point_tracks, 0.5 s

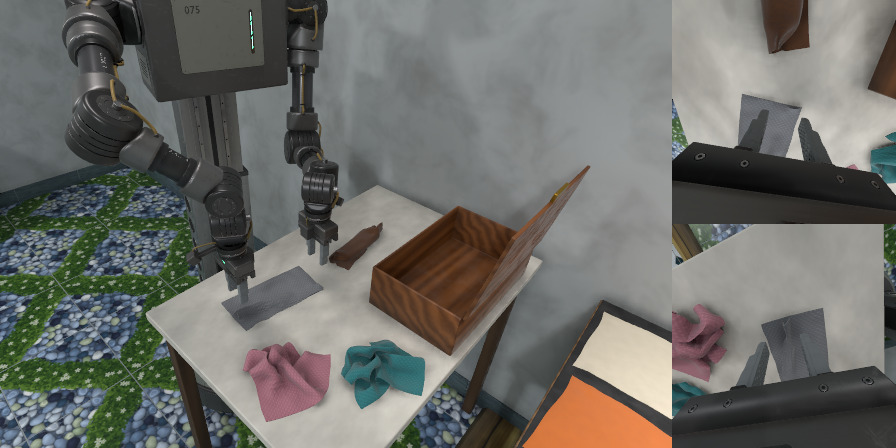R -235 162 1033, -3 82 57, -63 -45 63, 44. L -50 84 1157, -4 82 57, 63 46 -62, 43. Base. Camera 822, 4 -82 -57
0: (231.5, 251.4, 0.964)
1: (243.5, 298.3, 1.012)
2: (230.4, 283.5, 1.053)
10: (317.0, 217.1, 1.089)
11: (323.6, 260.1, 1.137)
12: (309.5, 248.4, 1.176)
base: (0.000, 0.000, 0.000)

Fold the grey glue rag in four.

0: (231.4, 255.2, 0.971)
1: (241.7, 300.3, 1.023)
2: (231.1, 288.2, 1.055)
10: (317.0, 217.3, 1.089)
11: (323.7, 260.2, 1.138)
12: (309.5, 248.4, 1.177)
